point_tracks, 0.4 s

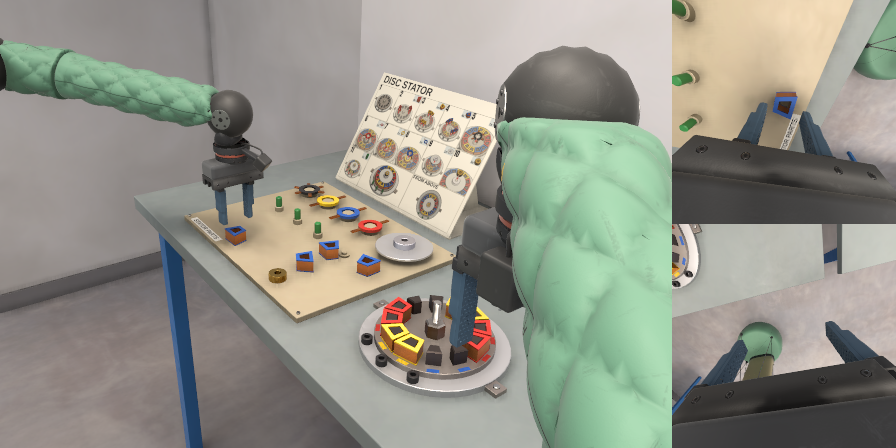R 146 116 482, -2 90 44, 57 37 -73, 110. L -203 -19 1209, -2 90 44, -79 26 -56, 46. Camera 1437, 2 -90 -44
0: (540.1, 234.6, 0.429)
1: (457.3, 327.1, 0.529)
2: (586.2, 415.6, 0.434)
10: (231.3, 157.5, 1.157)
11: (220.2, 217.7, 1.191)
12: (248.9, 209.5, 1.228)

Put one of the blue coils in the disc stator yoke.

0: (540.1, 234.6, 0.430)
1: (457.5, 327.2, 0.530)
2: (586.3, 415.5, 0.434)
10: (232.4, 174.1, 1.172)
11: (221.4, 233.1, 1.206)
12: (249.8, 224.5, 1.243)
